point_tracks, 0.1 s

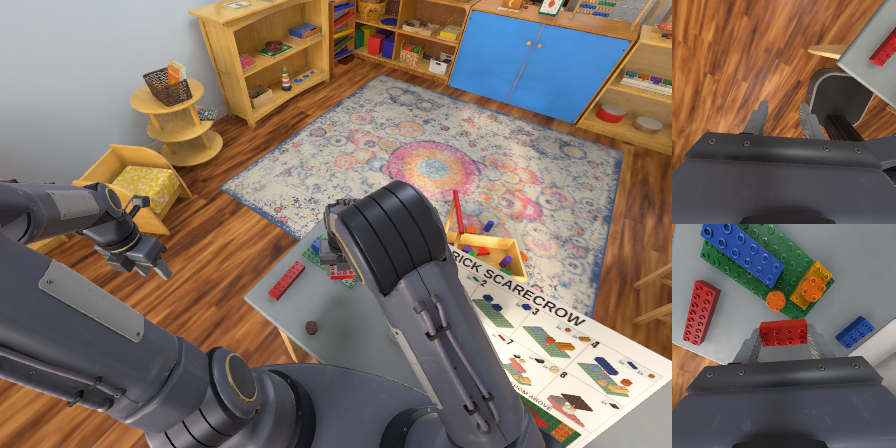R 16 127 778, 0 62 78, 100 -5 3, 63. L -414 110 655, 0 62 78, 98 15 -12, 45. Base. Camera 768, 0 -62 -78
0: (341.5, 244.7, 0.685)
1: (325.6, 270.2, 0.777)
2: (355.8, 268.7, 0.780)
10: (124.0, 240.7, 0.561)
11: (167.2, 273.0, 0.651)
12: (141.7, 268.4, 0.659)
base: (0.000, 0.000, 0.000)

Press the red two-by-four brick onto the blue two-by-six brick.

0: (337.4, 235.6, 0.695)
1: (324.6, 259.7, 0.791)
2: (349.2, 262.1, 0.787)
10: (124.1, 240.7, 0.561)
11: (167.3, 273.1, 0.651)
12: (141.8, 268.4, 0.659)
